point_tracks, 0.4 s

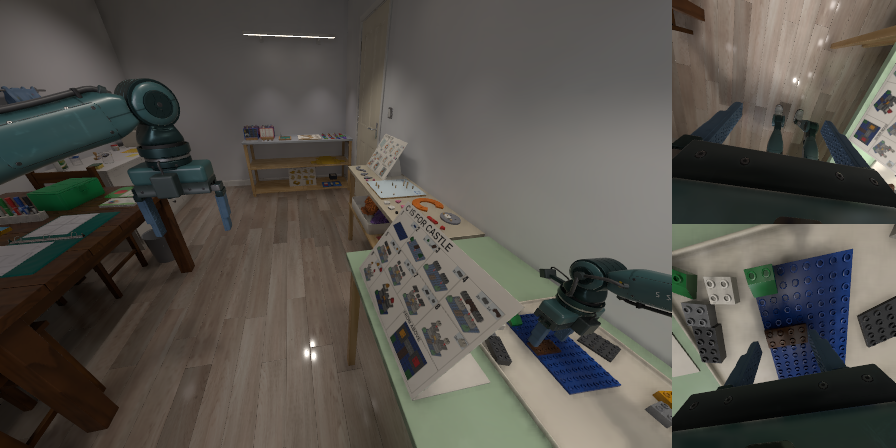R 519 278 548, 1 86 51, 98 -10 14, 66. L -274 4 433, 0 86 51, 98 -9 16, 110. Base. Camera 568, 0 -86 -51
0: (573.1, 303.4, 0.487)
1: (532.1, 339.6, 0.542)
2: (561.7, 333.6, 0.554)
10: (170.0, 163.1, 0.372)
11: (228.8, 222.0, 0.443)
12: (155.9, 228.4, 0.422)
base: (0.000, 0.000, 0.000)

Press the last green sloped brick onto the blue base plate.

0: (552.7, 288.8, 0.497)
1: (519.2, 330.0, 0.542)
2: (539.3, 316.6, 0.574)
10: (170.1, 163.2, 0.372)
11: (228.8, 222.0, 0.443)
12: (155.9, 228.5, 0.423)
